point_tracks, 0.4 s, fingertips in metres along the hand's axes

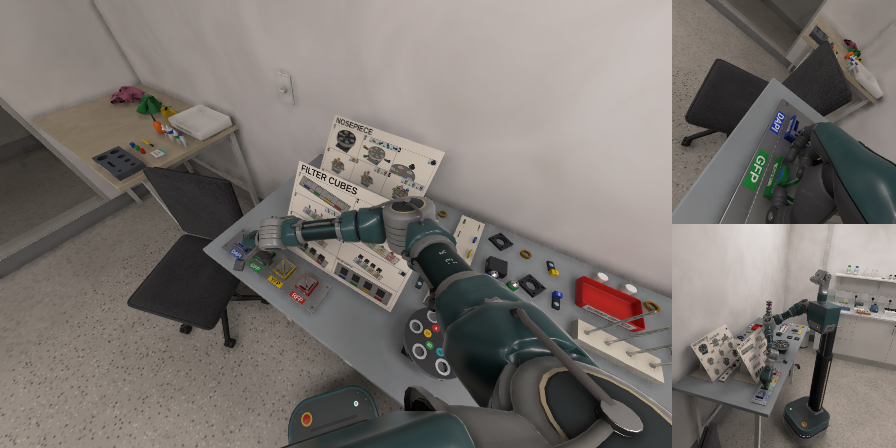R -247 110 750, 0 63 78, -81 -46 37, 20, tips 16 23 107, 17 71 108, 6 44 67, -10 42 58, -22 40 53. Base. Head -14 51. Camera 679, 0 -63 -78
0: (248.7, 235.2, 0.657)
1: (263.7, 260.0, 0.742)
2: (255.3, 253.7, 0.757)
3 thumb: (0.016, 0.023, 0.107)
4 index: (0.017, 0.071, 0.108)
5 middle: (0.006, 0.044, 0.067)
6 ring: (-0.010, 0.042, 0.058)
7 little: (-0.022, 0.040, 0.053)
base: (0.000, 0.000, 0.000)
head: (-0.244, 0.890)

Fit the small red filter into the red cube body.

0: (247.3, 232.5, 0.647)
1: (262.6, 257.9, 0.733)
2: (254.1, 251.6, 0.748)
3 thumb: (0.016, 0.022, 0.107)
4 index: (0.016, 0.072, 0.108)
5 middle: (0.006, 0.043, 0.074)
6 ring: (-0.010, 0.041, 0.064)
7 little: (-0.021, 0.039, 0.057)
